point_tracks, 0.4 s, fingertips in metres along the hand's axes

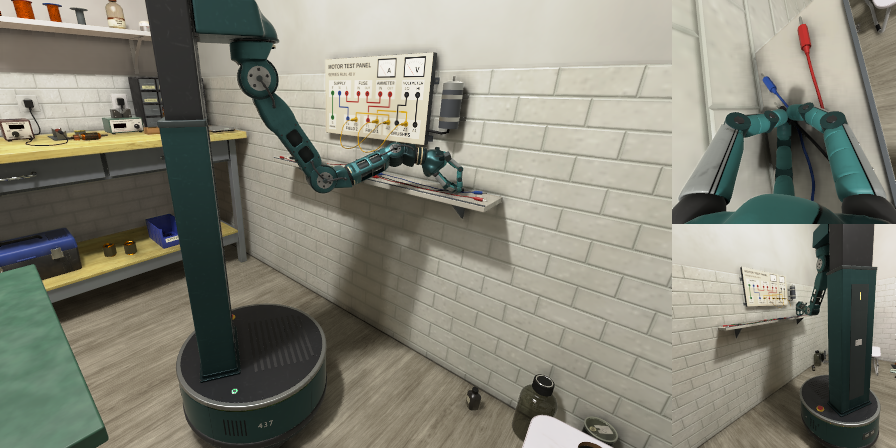R 415 -128 1168, 74 66 14, -66 66 36, 3, tips 0 -4 149, 11 6 152, -11 7 152. Base. Camera 1133, 1 -93 -37
0: (432.6, 161.0, 1.152)
1: (459.9, 182.9, 1.164)
2: (454.5, 187.7, 1.173)
3 thumb: (0.000, -0.004, 0.149)
4 index: (0.011, 0.006, 0.152)
5 middle: (-0.011, 0.007, 0.152)
base: (0.000, 0.000, 0.000)

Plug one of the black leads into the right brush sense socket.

0: (435.0, 162.1, 1.126)
1: (461.0, 188.6, 1.095)
2: (456.3, 192.4, 1.108)
3 thumb: (0.000, -0.003, 0.148)
4 index: (0.000, 0.000, 0.146)
5 middle: (0.000, 0.000, 0.146)
